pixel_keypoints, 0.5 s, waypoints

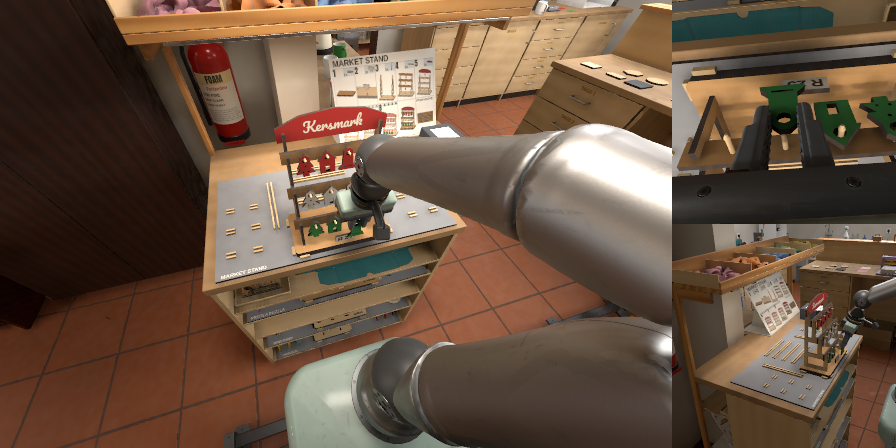R 50 -2 580, -8 42 90, -96 21 -18, 20. Base. Camera 550, 0 -64 -76

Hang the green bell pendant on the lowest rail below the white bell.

R530454509524493505516495511 B500500500
